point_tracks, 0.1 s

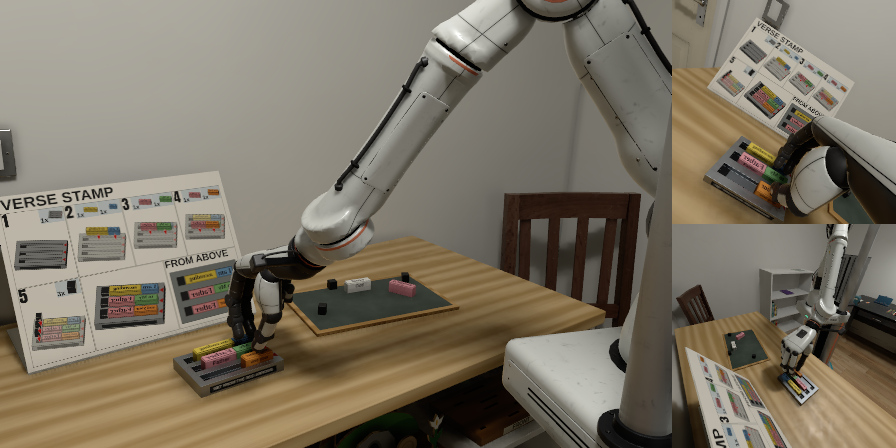R -141 184 1063, -19 92 35, -58 -40 71, 22, tips 21 45 176, 34 88 178, 9 89 178, -14 57 93, -31 56 84. Camera 548, 2 -96 -29
0: (261.5, 269.3, 1.020)
1: (257.2, 339.9, 1.048)
2: (244.7, 326.8, 1.078)
3: (0.021, 0.045, 0.176)
4: (0.034, 0.088, 0.178)
5: (0.009, 0.089, 0.178)
6: (-0.014, 0.057, 0.093)
7: (-0.031, 0.056, 0.084)

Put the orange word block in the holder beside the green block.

0: (261.5, 268.6, 1.019)
1: (257.2, 339.4, 1.047)
2: (244.5, 325.9, 1.078)
3: (0.021, 0.044, 0.177)
6: (-0.014, 0.057, 0.094)
7: (-0.030, 0.056, 0.084)
